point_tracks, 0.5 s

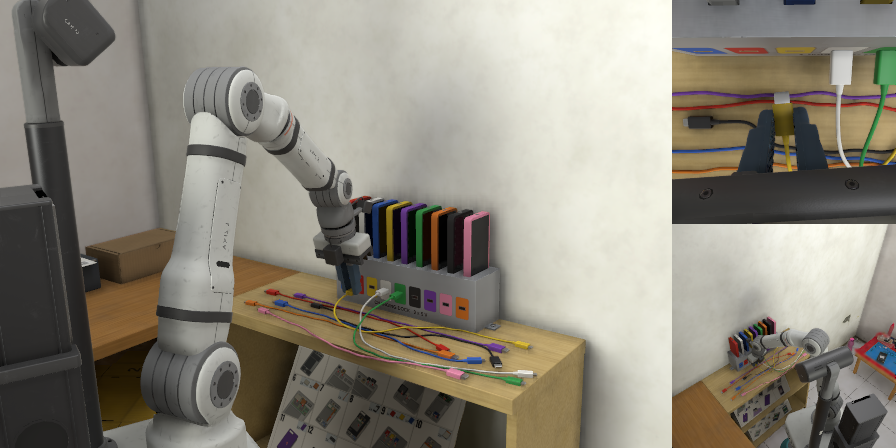R 32 129 1444, 19 88 43, 81 11 -58, 15. Camera 532, -4 -97 -24
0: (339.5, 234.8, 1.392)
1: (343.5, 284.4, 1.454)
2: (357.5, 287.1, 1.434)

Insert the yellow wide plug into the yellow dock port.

0: (348.6, 234.0, 1.405)
1: (356.4, 283.9, 1.461)
2: (363.9, 285.6, 1.449)
